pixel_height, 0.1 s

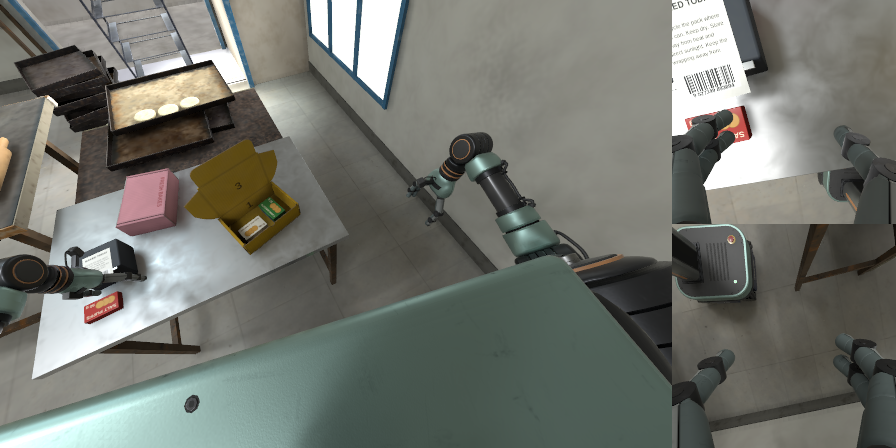R 277 604 419, -21 97 -7, -28 1 96, 100, tips 0 -59 146, 12 58 147, -12 58 147. L -620 635 176, -5 98 21, 97 -1 26, 100, tips 0 59 146, 12 -58 147, -12 -58 147. Base. Camera 736, 0 86 51, 100 0 0

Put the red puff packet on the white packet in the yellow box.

R419206132500500500501t500501500i500500500m500500500 L090294101500480501507t500504500i500496500m500496500 B500500500
